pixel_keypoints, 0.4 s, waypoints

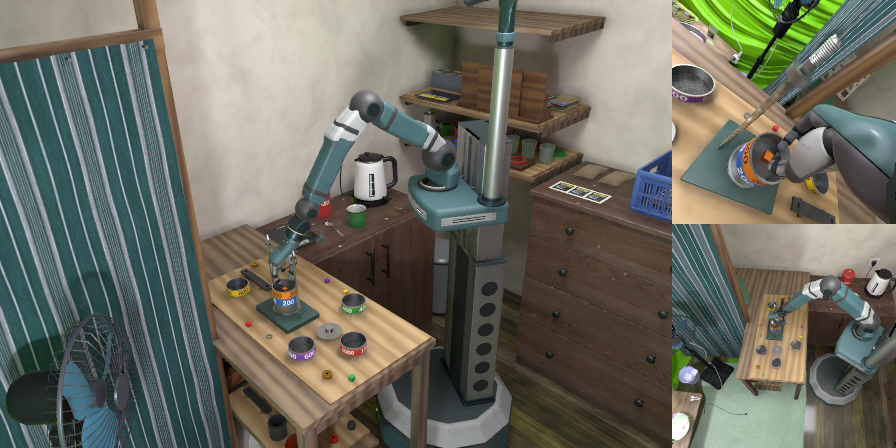R -161 173 1782, 8 85 53, -86 33 -40, 9, tips 15 29 124, 15 64 126, 7 43 70. Base. Camera 1116, -5 -88 -46

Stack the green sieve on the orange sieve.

R467526505476571503467576503t500500500i500500500m499500503 B500500500
